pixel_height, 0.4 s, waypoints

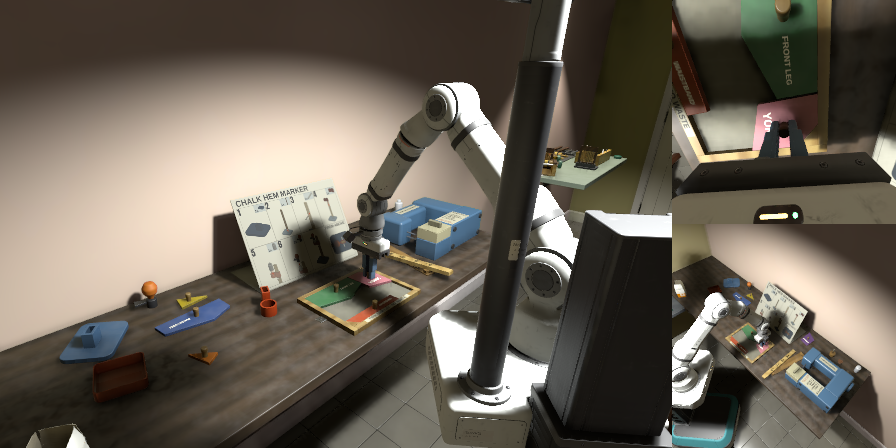R 107 588 1115, 0 100 0, -70 0 72, 13. Base. Camera 618, 0 36 93, 100 -1 0

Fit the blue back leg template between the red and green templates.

R368273030500500500517
